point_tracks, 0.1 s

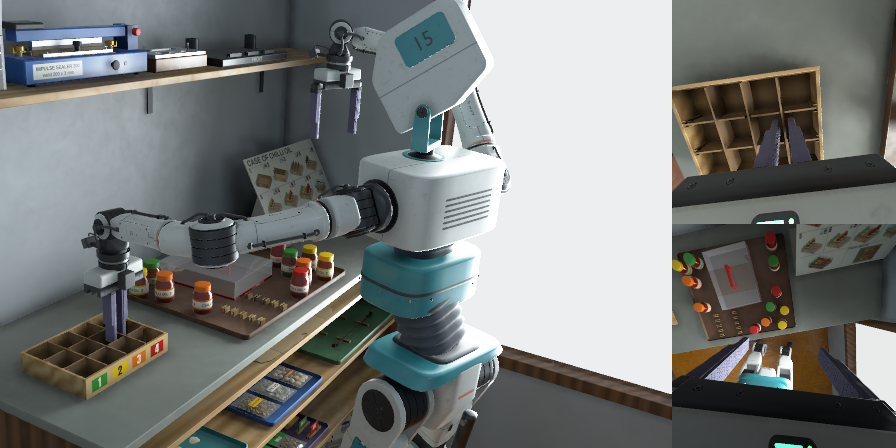R -7 -249 1922, -8 94 33, 72 -18 67, 128. L -486 243 1582, -8 94 33, 46 -26 85, 16. Base. Camera 1679, 8 -94 -33
0: (336.0, 85.3, 1.883)
1: (312.1, 132.8, 1.873)
2: (352.0, 127.8, 1.972)
10: (113.4, 283.4, 1.543)
11: (120.6, 330.0, 1.597)
12: (108.9, 336.3, 1.566)
base: (0.000, 0.000, 0.000)

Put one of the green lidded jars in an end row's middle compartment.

10: (112.7, 269.9, 1.532)
11: (119.9, 317.2, 1.587)
12: (108.1, 323.3, 1.556)
